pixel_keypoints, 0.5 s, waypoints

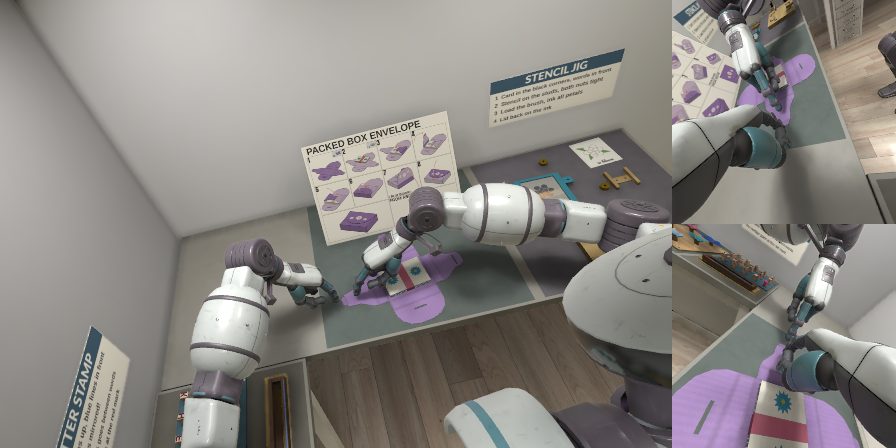R 129 153 1183, 14 70 70, -99 16 3, 0, tips 45 96 117, 40 136 149, 7 50 80. L -78 212 1155, 0 73 68, -87 33 -36, 0, tips 44 -94 119, 39 -137 150, 8 -50 81. Base. Camera 991, -20 -68 -71

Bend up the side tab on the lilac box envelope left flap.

R544543506t500500500i500500500m500499500 L468578504t500498498i501500500m500500500 B500500500
